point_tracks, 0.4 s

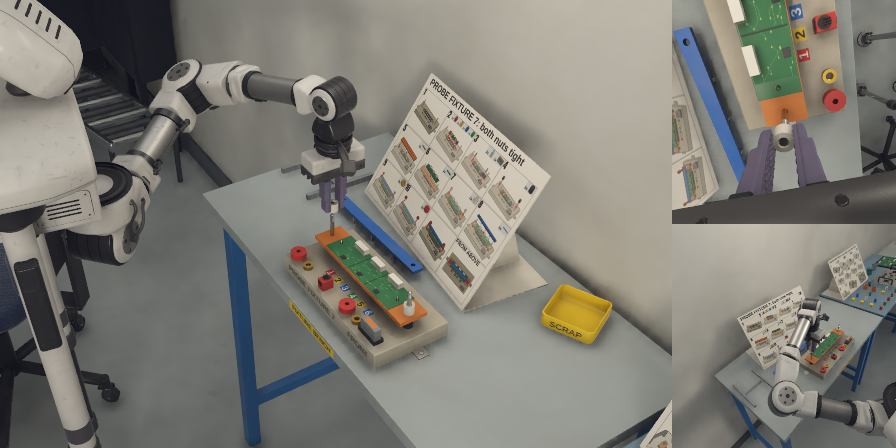R -6 -40 1618, -1 79 61, -85 31 -42, 19. Base. Camera 1097, 0 -79 -61
0: (332.2, 148.3, 1.545)
1: (340.6, 198.8, 1.627)
2: (323.1, 205.0, 1.610)
base: (0.000, 0.000, 0.000)

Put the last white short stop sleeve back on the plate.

0: (331.1, 152.0, 1.551)
1: (335.9, 203.6, 1.628)
2: (326.8, 206.8, 1.620)
